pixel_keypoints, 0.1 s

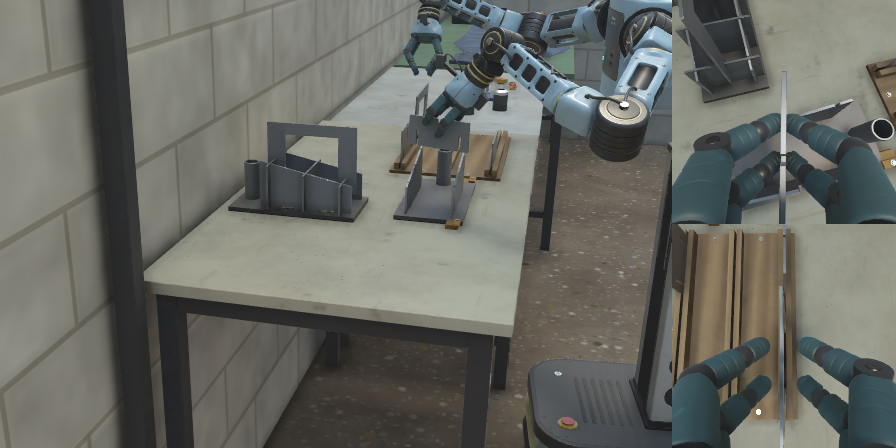R 233 -418 2294, -12 98 -13, -97 -9 23, 21, tips 19 -19 131, 19 19 131, -19 19 131, -19 -19 131. L 209 -207 1795, -54 64 54, 49 -29 83, 0, tips 18 6 130, 19 -7 130, -19 -7 131, -19 7 131. Base. Camera 597, 1 -94 -35

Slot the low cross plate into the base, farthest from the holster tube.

R590204500594268500576267500i500500500m500500500 L631310484595374479593377475t500477485i500534474m500535473r500465473 B500500500
